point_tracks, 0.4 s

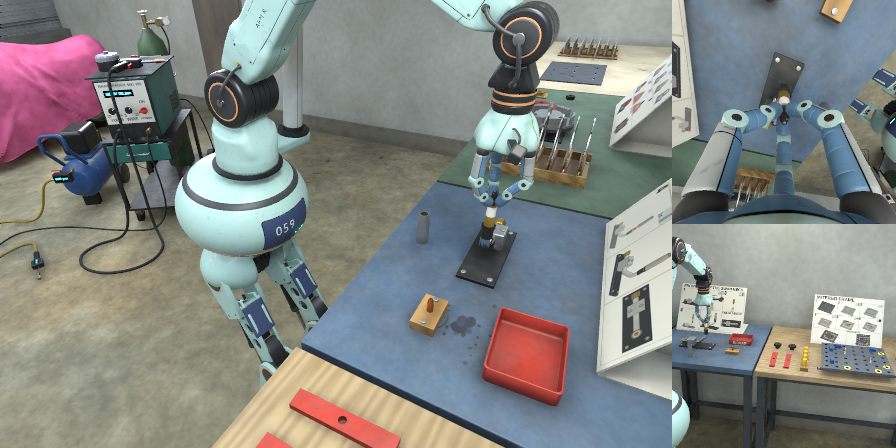R 265 -46 694, 4 84 55, -75 -34 56, 5, tips 0 -11 147, 10 5 147, -9 5 147. Base. Camera 518, -4 -83 -55
0: (506.8, 126.6, 0.628)
1: (500.6, 197.9, 0.686)
2: (486.0, 193.4, 0.701)
3: (0.000, -0.011, 0.147)
4: (0.010, 0.005, 0.147)
5: (-0.009, 0.005, 0.147)
base: (0.000, 0.000, 0.000)

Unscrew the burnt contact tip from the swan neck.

0: (506.8, 126.6, 0.628)
1: (501.2, 198.3, 0.685)
2: (485.5, 193.0, 0.702)
3: (0.000, -0.013, 0.147)
4: (0.012, 0.006, 0.147)
5: (-0.011, 0.006, 0.147)
